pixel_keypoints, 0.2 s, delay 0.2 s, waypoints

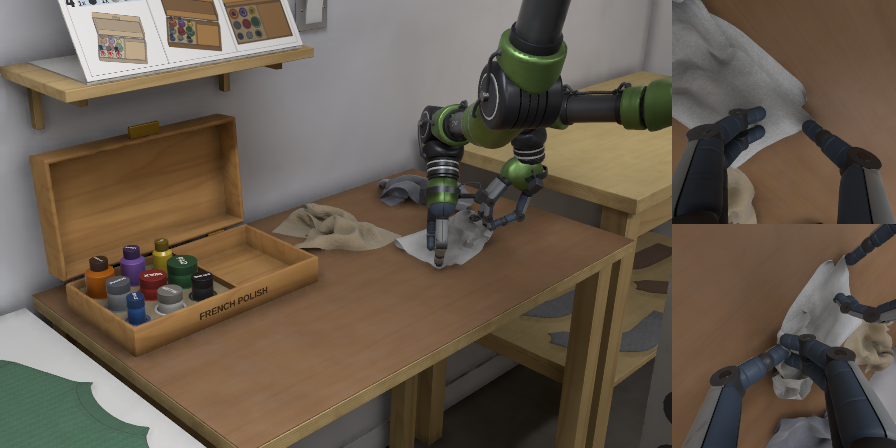R 312 -1 1723, -49 84 22, -84 -40 -36, 0, tips 0 -4 141, 12 4 143, -12 6 144. L 194 50 1645, -1 89 46, -4 46 -89, 40, tips 0 29 146, 12 -28 147, -12 -28 147. Base. Camera 1527, 1 -92 -39

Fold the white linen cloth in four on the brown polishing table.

R685420500658501500650495500t500518488i500486493m500483491 L603460502601557500599533503t500500500i500500500m500500500 B500499500
